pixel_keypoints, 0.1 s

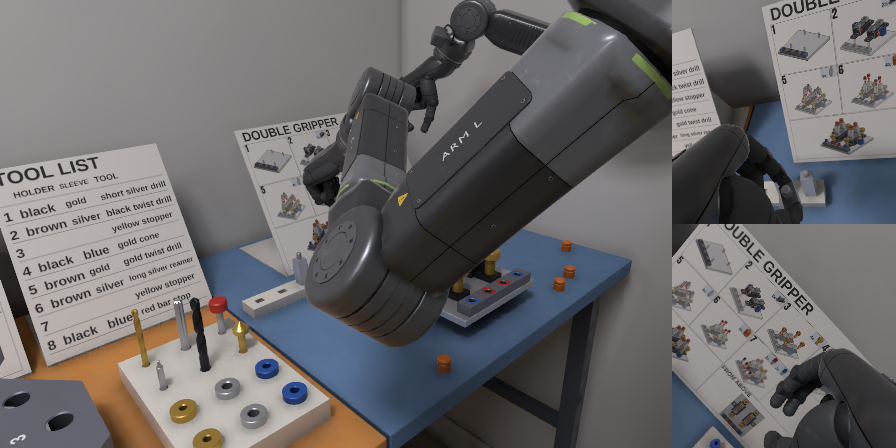R 163 -200 991, 5 93 36, -80 -18 57, 20, tips 15 29 124, 24 64 126, 6 65 125, -10 41 66, -21 39 59. L 9 -31 810, 19 78 60, 89 12 -44, 6, tips 15 -32 124, 15 -61 125, 7 -45 63, -10 -43 56, -22 -41 51. Base. Camera 425, -4 -93 -36

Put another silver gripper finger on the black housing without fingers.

R579260500589353498569351502t500500500m500499500r500500499l500500500 L503369510528466499520463502t502480493i503518493m500500500r500500500l500500500 B500500500
